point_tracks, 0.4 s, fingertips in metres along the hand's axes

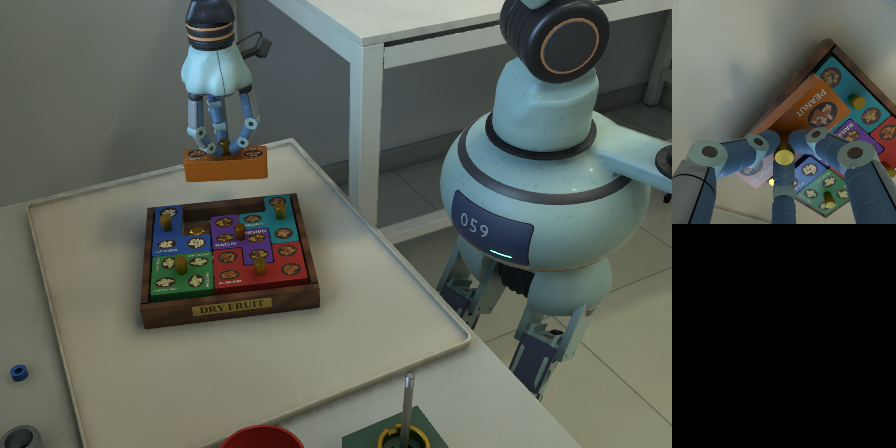R -158 -114 971, 1 81 59, 35 55 -76, 10, tips 0 -12 146, 11 6 146, -12 7 146. Base. Camera 623, 0 -81 -59
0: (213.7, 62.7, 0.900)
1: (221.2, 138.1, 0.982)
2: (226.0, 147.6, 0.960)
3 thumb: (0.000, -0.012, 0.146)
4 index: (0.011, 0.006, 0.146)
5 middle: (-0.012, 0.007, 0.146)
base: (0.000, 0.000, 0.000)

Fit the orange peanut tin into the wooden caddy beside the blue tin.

0: (207.5, 81.5, 0.897)
1: (215.2, 157.3, 0.974)
2: (219.4, 163.9, 0.960)
3 thumb: (0.000, -0.001, 0.140)
4 index: (-0.003, -0.003, 0.137)
5 middle: (0.003, -0.001, 0.137)
